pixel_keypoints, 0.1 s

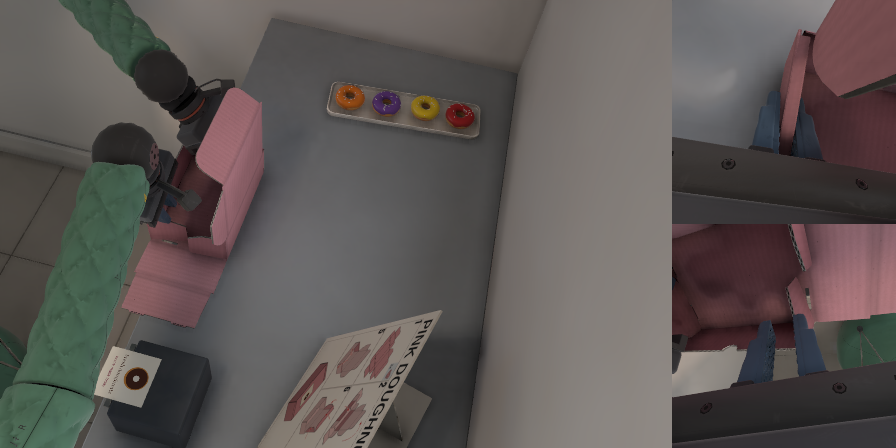R -280 -24 1191, 5 34 94, -25 91 -32, 19. L -183 -125 1344, 54 59 60, -26 79 -56, 9. Base. Camera 1889, 8 -55 -83

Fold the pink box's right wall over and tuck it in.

R283440487320474485311511481 L360333501400407503404393500 B500500500
